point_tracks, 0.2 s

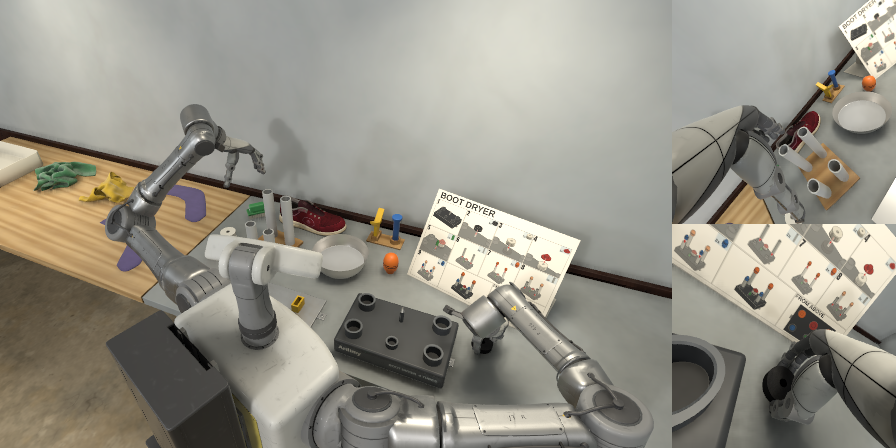R 405 327 1181, 1 80 60, 70 -43 57, 47, tips 13 19 134, 26 82 135, 7 82 135, -11 43 67. L -277 -144 1301, 1 80 60, -70 43 -57, 104, tips 9 10 133, 25 -112 135, 7 -113 135, -11 -113 131. Base. Camera 993, -1 -80 -60
0: (490.2, 311.9, 1.109)
1: (475.1, 348.4, 1.162)
2: (487.3, 334.2, 1.200)
3: (0.013, 0.019, 0.134)
4: (0.026, 0.082, 0.135)
5: (0.007, 0.082, 0.135)
6: (-0.011, 0.043, 0.067)
10: (238.1, 139.5, 1.229)
11: (226.8, 183.4, 1.266)
12: (260.2, 168.3, 1.336)
13: (0.009, 0.010, 0.133)
14: (0.025, -0.112, 0.135)
15: (0.007, -0.113, 0.135)
16: (-0.011, -0.113, 0.131)
base: (0.000, 0.000, 0.000)

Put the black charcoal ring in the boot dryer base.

0: (490.2, 311.9, 1.109)
1: (476.4, 346.8, 1.166)
2: (486.0, 335.6, 1.196)
3: (0.015, 0.041, 0.129)
4: (0.025, 0.070, 0.134)
5: (0.006, 0.070, 0.132)
6: (-0.011, 0.044, 0.064)
10: (238.1, 139.6, 1.229)
11: (226.8, 183.5, 1.266)
12: (260.2, 168.3, 1.336)
